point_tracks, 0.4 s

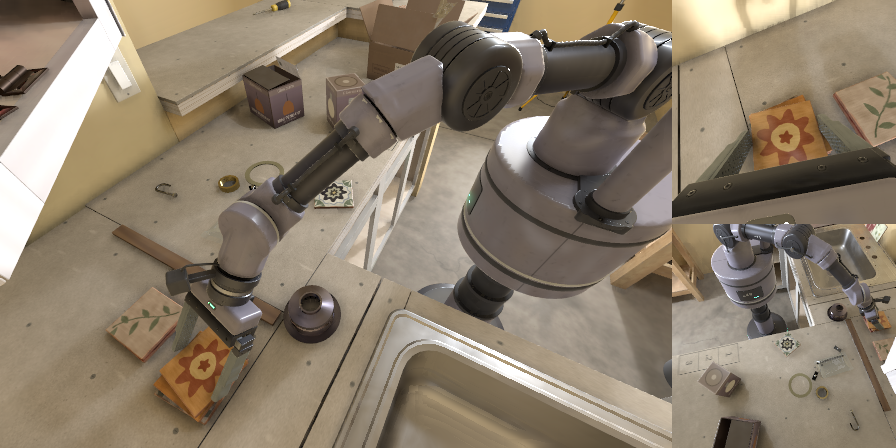R -219 228 475, -41 87 26, -77 -49 42, 102. Camera 1472, 0 -65 -76
0: (222.6, 305.0, 0.443)
1: (222.1, 391.8, 0.449)
2: (178.7, 339.6, 0.500)

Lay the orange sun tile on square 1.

0: (221.2, 302.2, 0.437)
1: (218.6, 387.8, 0.445)
2: (178.4, 339.6, 0.492)
